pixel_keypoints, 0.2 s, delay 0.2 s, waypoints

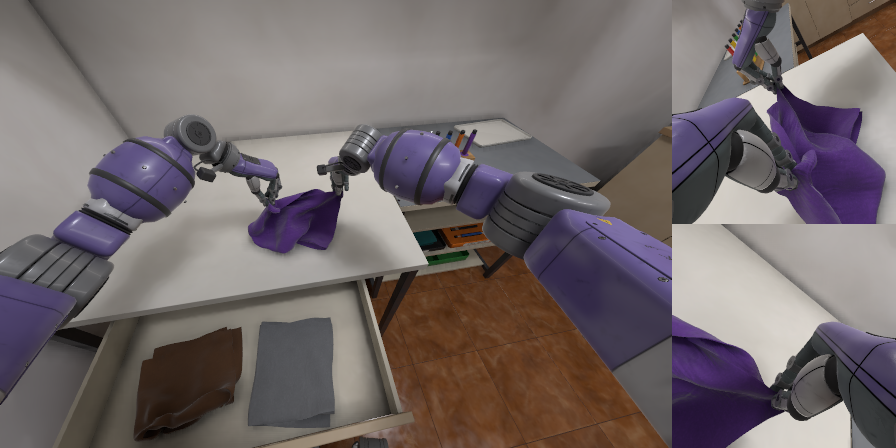R 4 -99 649, -2 63 78, -27 -75 60, 0, tips 15 40 124, 22 50 126, 3 50 125, -13 47 122. L -175 -63 591, 0 66 75, -88 36 -32, 0, tips 14 -36 126, 21 -50 125, 4 -52 127, -13 -47 122. Base. Head 0 49. Camera 1330, 0 -66 -75

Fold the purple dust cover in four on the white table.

R506393502t507544472i495472484m502487492r500500500 L422404501432465503436462499t502489497i500507497m500504498r500500500 B499500500 E504500
